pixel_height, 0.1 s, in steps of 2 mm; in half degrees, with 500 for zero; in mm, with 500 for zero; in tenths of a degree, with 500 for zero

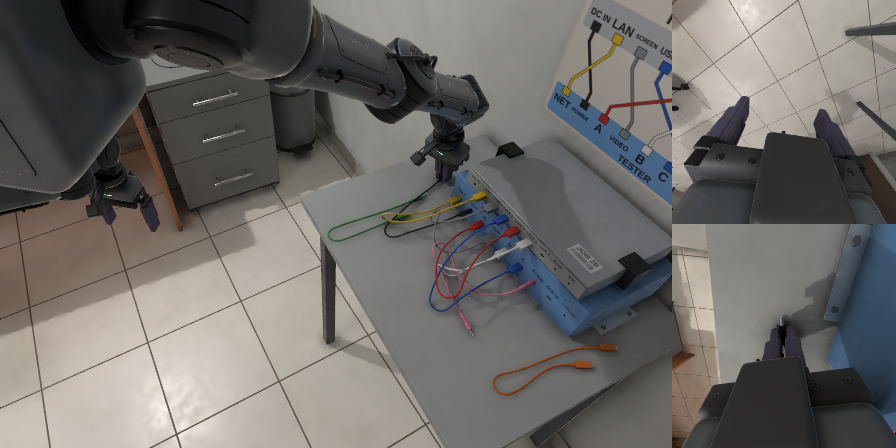R 277 809 835, 14 98 14, 70 0 -71, 10. L -444 784 660, 0 100 0, 98 0 -19, 94. Base. Camera 1604, 1 77 64, 100 -1 0

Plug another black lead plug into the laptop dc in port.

R444168409500500500490 L131219410 B500500500
